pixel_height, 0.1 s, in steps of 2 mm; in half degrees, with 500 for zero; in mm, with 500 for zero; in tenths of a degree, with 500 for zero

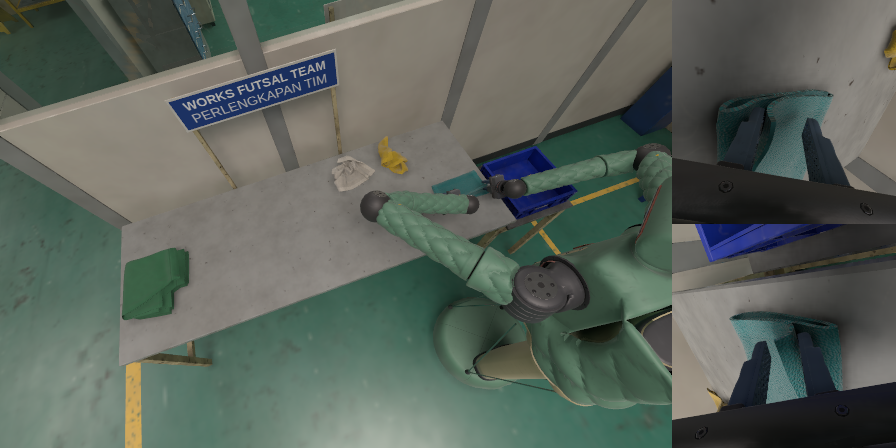R 659 1321 883, -22 74 63, 24 67 -70, 27. L 444 1321 813, -21 74 63, -25 -67 70, 37. Base. Camera 2160, -8 88 46, 100 9 0

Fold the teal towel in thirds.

R486185424499499500511 L445198424498500500505 B500500500
